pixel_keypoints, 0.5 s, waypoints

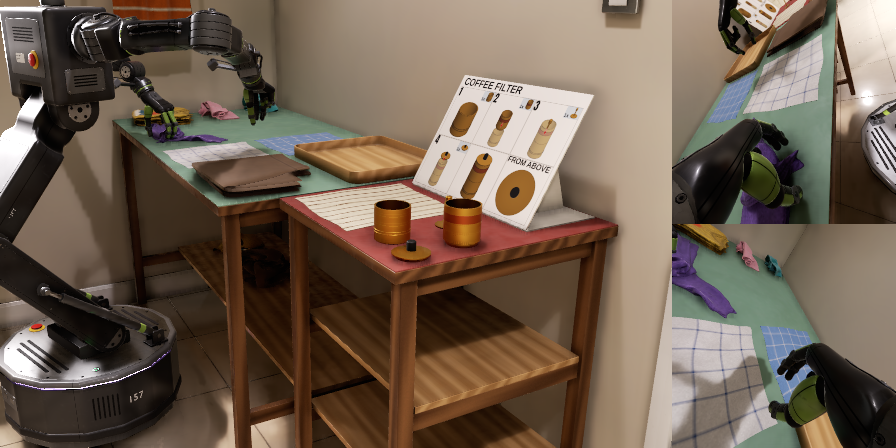R -235 -313 2053, 2 92 39, 24 -38 89, 39, tips 15 20 125, 24 74 126, 6 74 125, -10 41 66, -21 39 59. L -577 -296 2283, 0 95 32, -90 -14 41, 63, tips 15 -8 124, 23 -86 126, 6 -86 125, -10 -41 66, -21 -39 60. Base. Camera 1243, -1 -95 -31

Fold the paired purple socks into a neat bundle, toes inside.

R417280500415344498423336502t500500500i500500500m500500500r500500500l500500500 L321317502313370503336373501t500500500i500500500m500500500r500500500l499500500
